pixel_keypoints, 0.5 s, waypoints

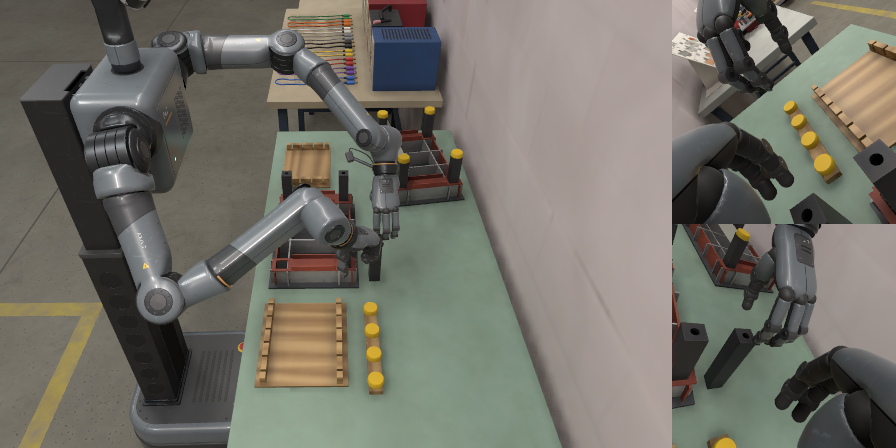R 48 89 1172, 1 76 65, 75 -44 50, 58, tips 17 9 124, 27 84 125, 6 84 124, -13 40 67. L 112 6 1329, 1 76 64, -4 -64 76, 54, tips 17 -11 124, 27 -82 125, 6 -82 125, -16 -82 121. Base. Camera 1044, -1 -76 -64

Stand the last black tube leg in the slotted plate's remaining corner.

R522496504510567504532546501t500500500i500500500m500500500r500501500 L545446504541488503544515503t500501499i500500500m500499500r500500500 B496500493
